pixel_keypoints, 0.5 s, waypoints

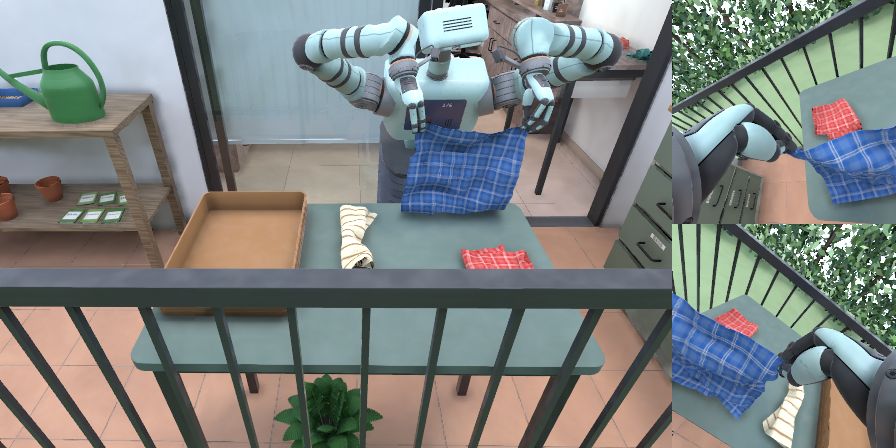R 187 -216 964, 23 79 57, -4 59 -80, 0, tips 12 46 99, 19 43 104, 3 43 103. L 425 -216 955, -22 85 48, -41 -53 74, 0, tips 11 -47 99, 17 -35 101, 3 -44 104. Base. Camera 1468, -2 -81 -59

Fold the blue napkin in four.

R575315485582389486583395486t505516489i497483491m501494497 L715311485686387486693393486t505486490i499508494m501508495 B499500500
